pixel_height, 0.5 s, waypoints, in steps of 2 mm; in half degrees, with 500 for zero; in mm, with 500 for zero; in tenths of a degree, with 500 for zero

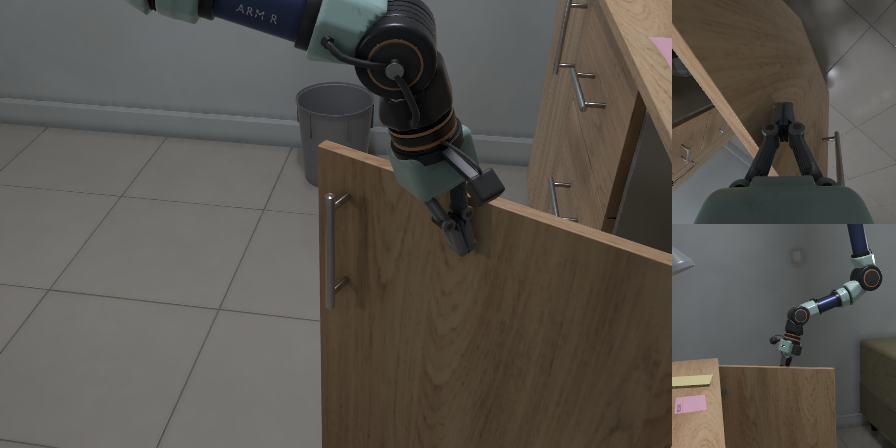R 133 440 607, 34 94 6, -83 34 -45, 0. Base. Camera 1174, 0 57 82, 100 0 0

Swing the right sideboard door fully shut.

R513198367500499502500 B500500500
